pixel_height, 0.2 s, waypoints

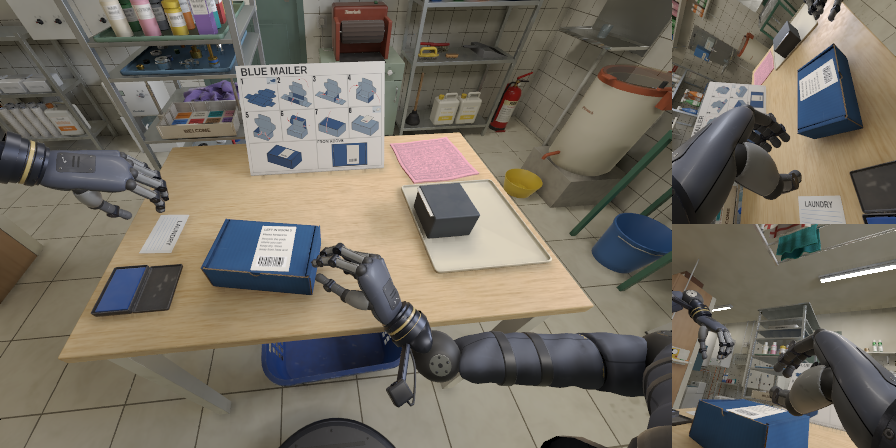R -23 396 253, -86 23 45, -2 -91 42, 18, tips 15 30 124, 24 63 125, 7 63 125, -10 40 66, -22 39 60. L -344 342 345, -1 96 28, -94 9 -33, 41, tips 15 -19 124, 21 -75 125, 4 -75 125, -12 -75 121, -28 -77 109. Base. Camera 533, 0 74 67, 100 0 0

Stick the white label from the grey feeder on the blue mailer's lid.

R321270138500500500501t500500500i500500500m500500500r500501499l500500500 L141208191499500500501t500500500i500500500m500500500r500500500l500500500 B500500500
